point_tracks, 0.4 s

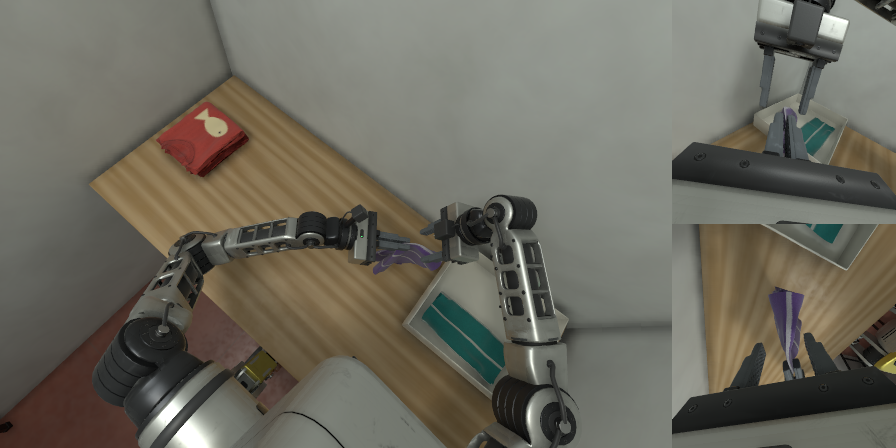R 204 48 677, -39 30 87, -8 93 -36, 54. L 151 45 676, 97 16 21, -8 93 -35, 5. Base. Camera 1653, 8 -34 -94
0: (466.9, 229.0, 0.573)
1: (425.5, 228.8, 0.691)
2: (426.5, 260.5, 0.664)
10: (351.3, 234.9, 0.651)
11: (402.5, 248.4, 0.671)
12: (402.5, 237.8, 0.680)
base: (0.000, 0.000, 0.000)

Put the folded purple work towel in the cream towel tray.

0: (468.7, 228.6, 0.570)
1: (425.8, 228.3, 0.687)
2: (426.8, 260.1, 0.660)
10: (351.2, 234.8, 0.651)
11: (402.4, 248.4, 0.671)
12: (402.5, 237.6, 0.680)
